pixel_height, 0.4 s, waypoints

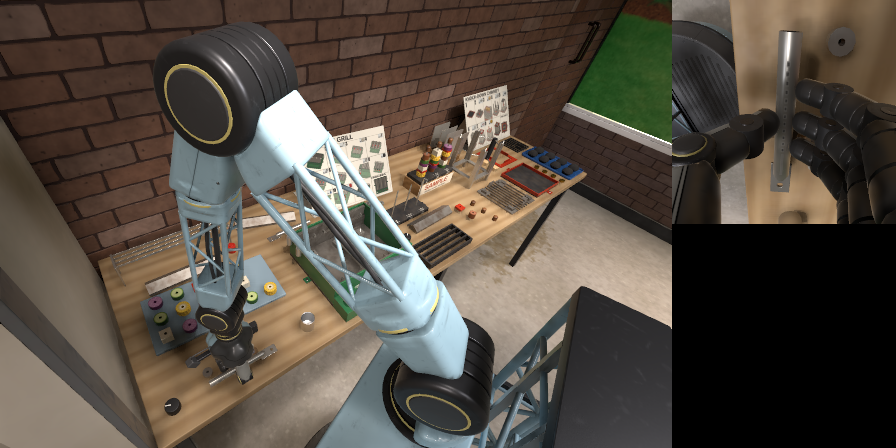R -178 887 393, 0 100 0, -59 0 80, 10, tips 0 -16 173, 30 18 177, 0 17 177, -30 17 177. Base. Camera 947, 6 68 73, 100 -9 0

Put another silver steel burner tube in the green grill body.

R248340115502479502490t500515494i500491497m500492497r500491497 B500500500
